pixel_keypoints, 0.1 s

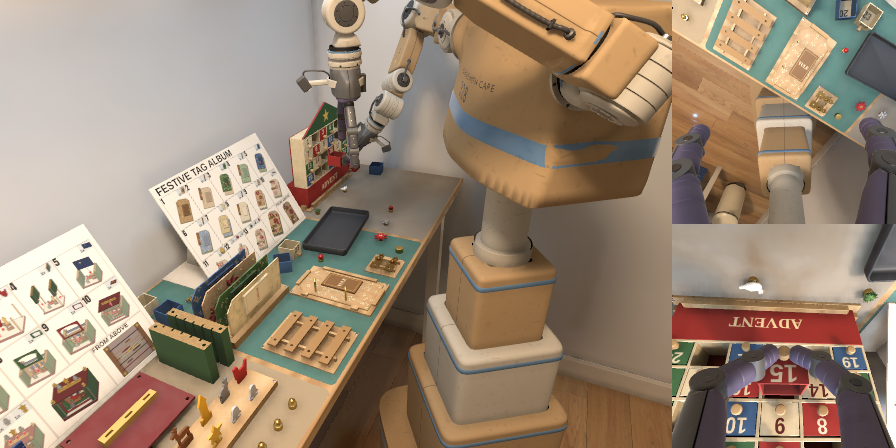R 36 -205 1459, -50 60 62, -43 45 -78, 8, tips 0 -12 146, 0 12 147. L 23 -149 867, 5 87 49, -14 -48 86, 126, tips 0 75 146, 0 -74 147. Base. Camera 679, -5 -87 -49

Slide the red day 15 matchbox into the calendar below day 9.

R526363504508402501505405507t500504499i500494498 L508288500 B500500500
